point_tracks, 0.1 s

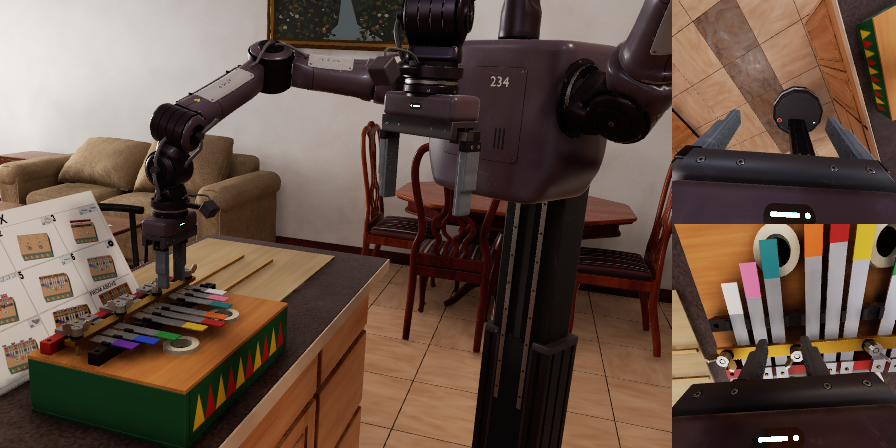R -308 101 1156, -5 97 24, -32 22 -92, 41. L 105 -34 744, -5 97 24, -63 -21 75, 110. Base. Camera 548, 5 -97 -24
0: (169.4, 214.4, 1.127)
1: (179.5, 271.9, 1.184)
2: (161.1, 281.6, 1.128)
10: (430.0, 93.2, 0.716)
11: (384.4, 185.6, 0.793)
12: (463.9, 204.9, 0.696)
base: (0.000, 0.000, 0.000)

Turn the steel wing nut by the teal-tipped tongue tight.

0: (152.8, 213.6, 1.126)
1: (161.9, 271.1, 1.184)
2: (146.6, 281.2, 1.125)
10: (429.8, 93.4, 0.715)
11: (384.2, 185.8, 0.792)
12: (463.8, 205.2, 0.695)
